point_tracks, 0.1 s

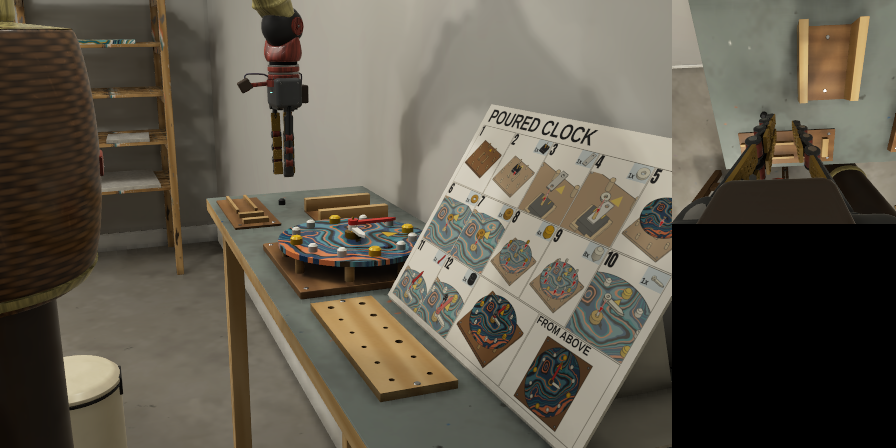R -103 -121 1455, 1 97 26, 31 24 -92, 26. Base. Camera 369, -1 -96 -27
0: (283.6, 106.0, 1.424)
1: (282.6, 162.7, 1.476)
2: (288.0, 166.4, 1.434)
base: (0.000, 0.000, 0.000)

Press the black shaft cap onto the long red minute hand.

0: (279.9, 112.3, 1.458)
1: (279.0, 167.4, 1.511)
2: (284.2, 171.3, 1.469)
